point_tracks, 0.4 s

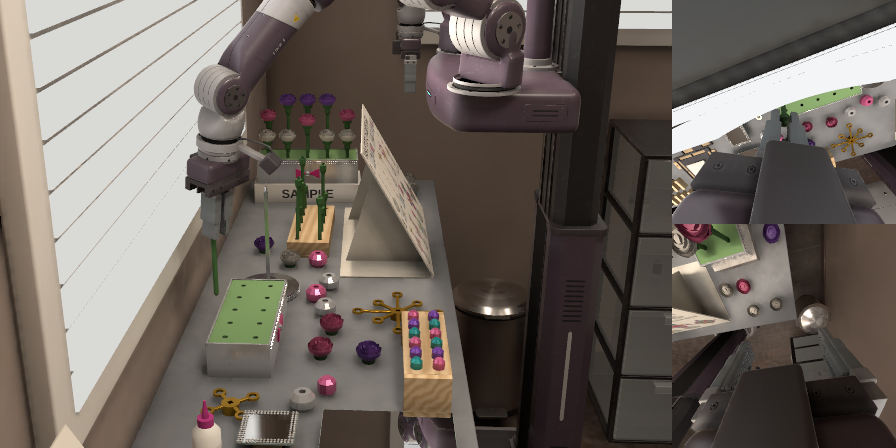R 191 -363 2290, 0 94 35, 6 -35 93, 94. L -188 6 1381, -10 90 43, 55 -31 78, 13. Base. Camera 741, 0 -94 -35
0: (409.7, 36.2, 2.248)
1: (409.0, 87.5, 2.237)
2: (408.0, 78.6, 2.343)
10: (218.1, 155.5, 1.330)
11: (221.7, 223.5, 1.394)
12: (207.8, 230.2, 1.368)
base: (0.000, 0.000, 0.000)

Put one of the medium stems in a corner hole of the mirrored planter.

0: (409.8, 36.2, 2.248)
1: (409.1, 87.5, 2.236)
2: (408.1, 78.6, 2.343)
10: (220.2, 187.5, 1.348)
11: (220.5, 254.8, 1.407)
12: (212.3, 259.0, 1.391)
